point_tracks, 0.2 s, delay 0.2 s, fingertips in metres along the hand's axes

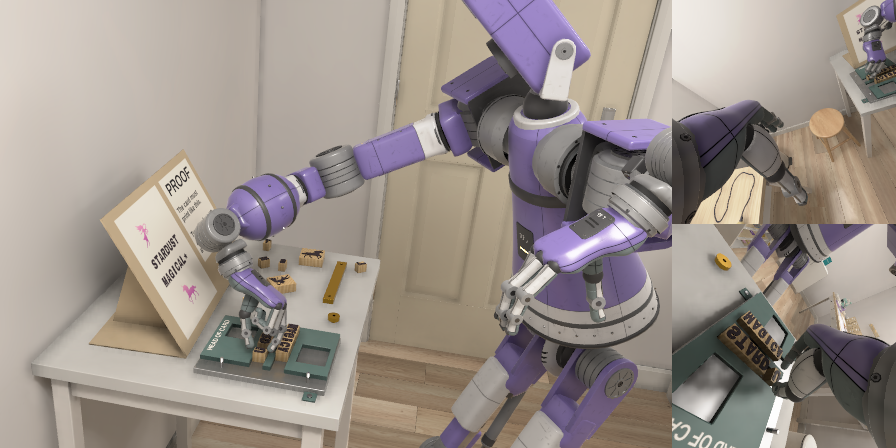R -139 219 1209, -14 99 4, 98 14 -12, 13, tips 15 28 124, 15 68 125, 6 45 62, -10 43 56. L 251 104 765, -8 91 40, 99 1 17, 96, tips 15 12 123, 21 -106 124, 4 -106 125, -13 -107 122. Base. Camera 747, 8 -91 -40
0: (268.2, 277.8, 1.205)
1: (250.7, 340.7, 1.211)
2: (268.2, 343.7, 1.207)
3 thumb: (0.015, 0.028, 0.124)
4 index: (0.015, 0.068, 0.125)
5 middle: (0.006, 0.045, 0.062)
6 ring: (-0.010, 0.043, 0.056)
10: (573.8, 218.1, 0.717)
11: (596.5, 312.0, 0.775)
12: (503.7, 313.2, 0.755)
13 thumb: (0.015, 0.012, 0.123)
14 index: (0.021, -0.106, 0.124)
15 middle: (0.004, -0.106, 0.125)
16 ring: (-0.013, -0.107, 0.122)
base: (0.000, 0.000, 0.000)

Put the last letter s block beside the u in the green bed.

0: (272.4, 265.6, 1.223)
1: (249.5, 321.5, 1.253)
2: (264.8, 329.6, 1.232)
3 thumb: (0.015, 0.023, 0.124)
4 index: (0.015, 0.070, 0.125)
5 middle: (0.006, 0.043, 0.072)
6 ring: (-0.010, 0.041, 0.065)
10: (573.8, 217.9, 0.717)
11: (596.5, 311.9, 0.775)
12: (503.7, 313.0, 0.756)
